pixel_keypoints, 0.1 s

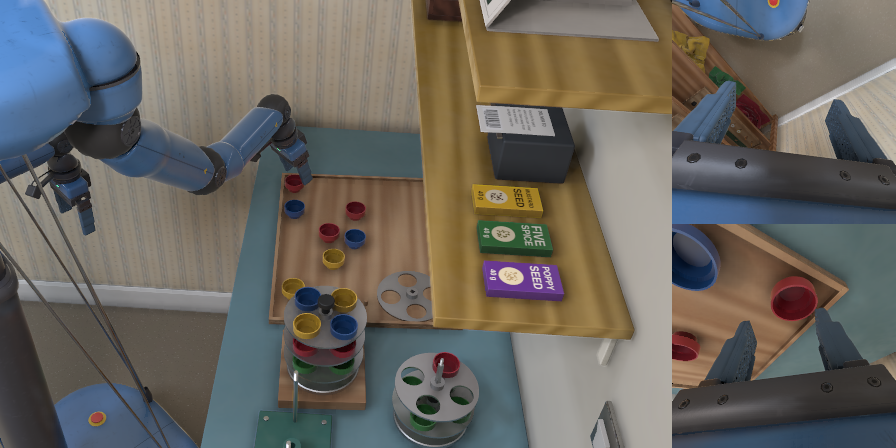R -97 -133 1943, 21 58 79, -64 -53 56, 62. L -603 -15 1781, -4 75 66, -70 -49 52, 94. Base. Camera 2085, 5 -76 -65

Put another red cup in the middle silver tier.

R446371505469427505448406505 L232428500
